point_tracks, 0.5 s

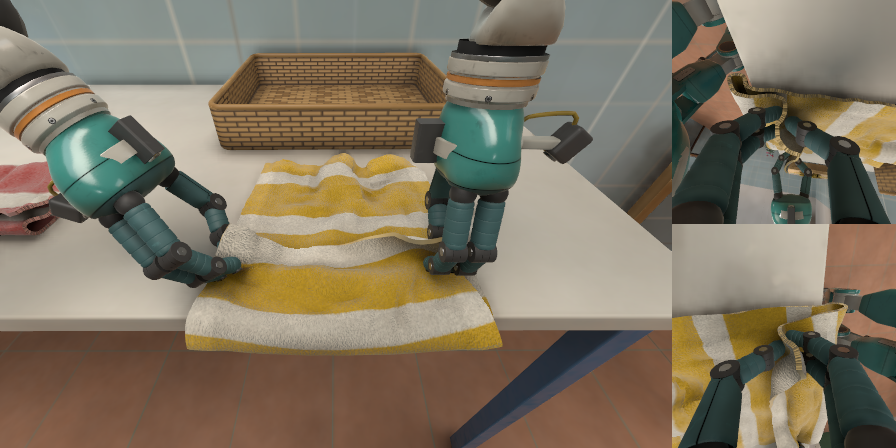R 107 30 290, 0 82 58, 1 58 -82, 0, tips 0 -7 143, 12 9 145, -12 8 145. L -109 33 278, 58 69 43, 8 -57 81, 2, tips 0 10 144, 12 -9 145, -12 -11 146. Base. Head 0 42. Camera 247, 0 -74 -67
0: (473.5, 135.6, 0.220)
1: (437.5, 246.7, 0.298)
2: (443.7, 259.8, 0.281)
3: (0.000, -0.007, 0.143)
4: (0.012, 0.009, 0.145)
5: (-0.012, 0.008, 0.145)
10: (109.9, 159.6, 0.227)
11: (227.3, 249.2, 0.287)
12: (218.0, 264.6, 0.269)
13: (0.000, 0.010, 0.144)
14: (0.012, -0.009, 0.145)
15: (-0.012, -0.011, 0.146)
base: (0.000, 0.000, 0.000)
head: (0.000, 0.735)

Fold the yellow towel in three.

0: (474.0, 135.7, 0.220)
1: (435.6, 241.8, 0.304)
2: (446.9, 265.8, 0.274)
3: (0.000, -0.018, 0.145)
4: (0.012, 0.017, 0.147)
5: (-0.012, 0.017, 0.147)
10: (110.0, 159.6, 0.227)
11: (230.0, 244.8, 0.293)
12: (214.9, 269.8, 0.263)
13: (0.000, 0.018, 0.146)
14: (0.012, -0.017, 0.147)
15: (-0.012, -0.017, 0.146)
